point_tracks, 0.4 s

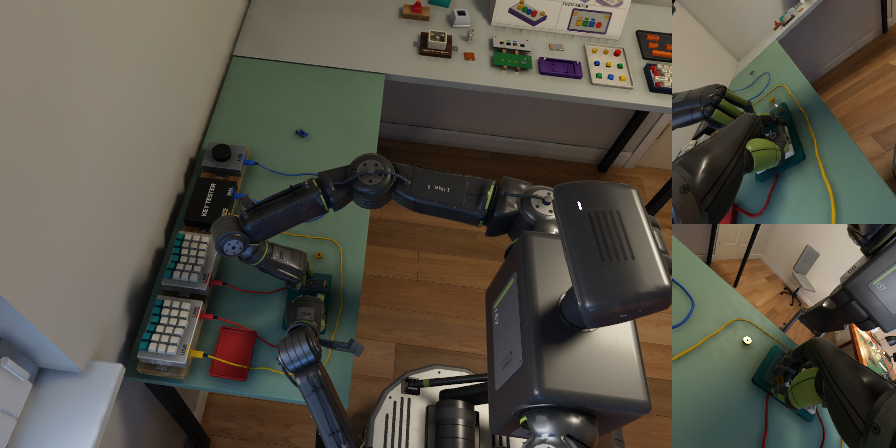R -95 119 1223, 2 55 84, 100 1 -3, 9, tips 18 34 124, 24 59 126, 7 57 126, -10 41 63, -22 39 57. L -51 223 1200, -3 45 89, -5 89 -45, 0, tips 33 -78 94, 29 -110 121, 6 -40 64, -10 -38 59, -22 -38 55. Base. Camera 1140, 4 -55 -84
0: (287.3, 248.8, 1.123)
1: (285.9, 276.0, 1.223)
2: (299.0, 276.1, 1.222)
3: (0.018, 0.034, 0.124)
4: (0.024, 0.059, 0.126)
5: (0.007, 0.057, 0.126)
6: (-0.010, 0.041, 0.063)
7: (-0.022, 0.039, 0.057)
10: (311.7, 307.4, 1.093)
11: (311.6, 328.9, 1.196)
12: (312.2, 320.0, 1.205)
13: (0.033, -0.078, 0.094)
14: (0.029, -0.110, 0.121)
15: (0.006, -0.040, 0.064)
16: (-0.010, -0.038, 0.059)
17: (-0.022, -0.038, 0.055)
base: (0.000, 0.000, 0.000)

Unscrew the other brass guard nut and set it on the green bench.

0: (288.0, 244.9, 1.122)
1: (285.5, 268.4, 1.229)
2: (298.2, 280.4, 1.211)
3: (0.018, 0.028, 0.124)
4: (0.023, 0.067, 0.125)
5: (0.007, 0.066, 0.126)
6: (-0.010, 0.041, 0.065)
7: (-0.021, 0.039, 0.058)
10: (311.7, 308.1, 1.103)
11: (311.2, 332.1, 1.202)
12: (311.8, 323.4, 1.212)
13: (0.033, -0.079, 0.094)
14: (0.027, -0.094, 0.126)
17: (-0.022, -0.038, 0.054)
